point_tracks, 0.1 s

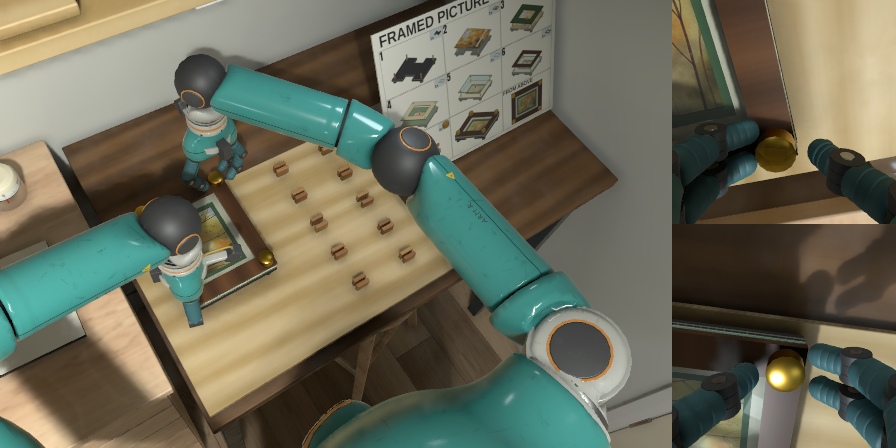R -208 -82 1002, -10 48 87, 72 -57 40, 31, tips 0 -25 145, 12 23 146, -12 23 146. L -222 114 897, -11 48 87, 31 85 -43, 31, tips 0 24 145, 12 -24 146, -12 -25 146. Base. Camera 1728, 10 -48 -87
0: (207.9, 132.2, 0.898)
1: (202.1, 183.5, 0.992)
2: (225.8, 167.6, 1.012)
3: (0.000, -0.025, 0.145)
4: (0.012, 0.023, 0.146)
5: (-0.012, 0.023, 0.146)
10: (181.1, 264.9, 0.792)
11: (193.7, 312.5, 0.886)
12: (187.1, 282.7, 0.908)
13: (0.000, 0.024, 0.145)
14: (0.012, -0.024, 0.146)
15: (-0.012, -0.025, 0.146)
base: (0.000, 0.000, 0.000)

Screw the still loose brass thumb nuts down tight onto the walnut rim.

0: (208.9, 131.3, 0.895)
1: (208.7, 187.1, 0.986)
2: (220.6, 162.3, 1.013)
3: (0.000, -0.026, 0.145)
4: (0.012, 0.025, 0.146)
5: (-0.012, 0.025, 0.146)
10: (181.5, 263.0, 0.790)
11: (202.9, 307.2, 0.888)
12: (178.8, 283.7, 0.902)
13: (0.000, 0.025, 0.146)
14: (0.012, -0.026, 0.147)
